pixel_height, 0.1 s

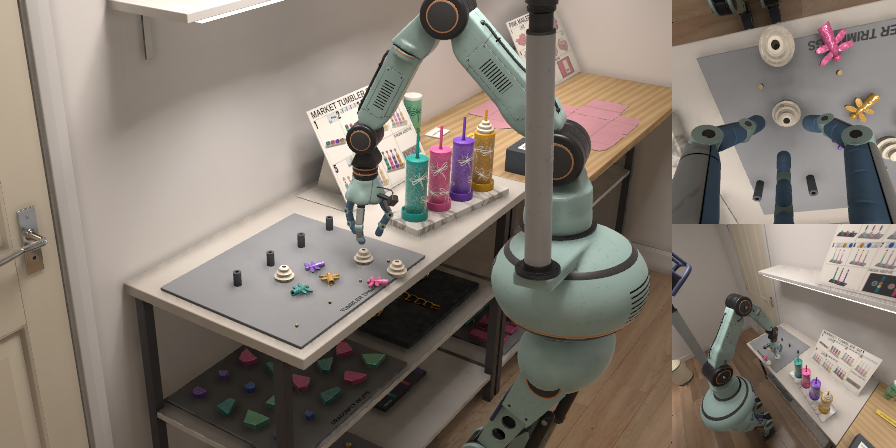R 66 971 1928, 1 100 0, -97 1 -24, 49, tips 0 -33 146, 28 16 146, -28 16 146. Base. Camera 1057, 0 44 90, 100 0 0

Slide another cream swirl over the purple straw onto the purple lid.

R363237072500498501499t500500500i500500500m500501500
